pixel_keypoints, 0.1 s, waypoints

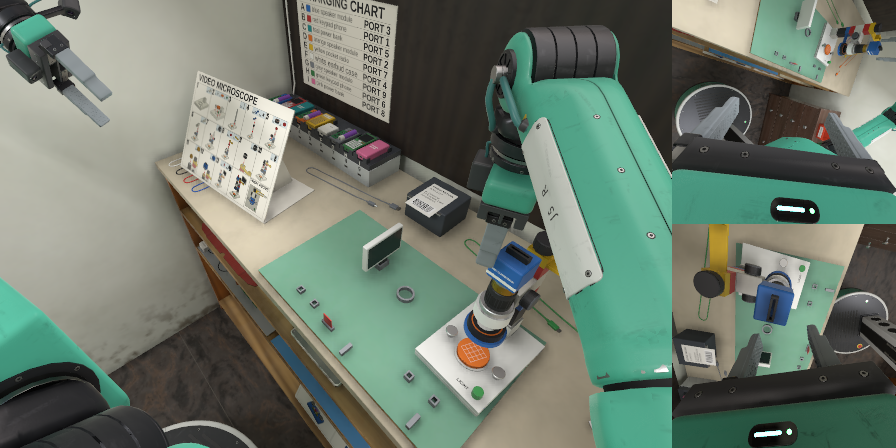R 198 19 457, 5 72 69, -48 62 -62, 58. L -378 -189 578, 64 69 34, 55 -9 -83, 110. Camera 651, -3 -73 -68

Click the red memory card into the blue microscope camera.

R647427568625522531627552581 L197226500266298501266343500
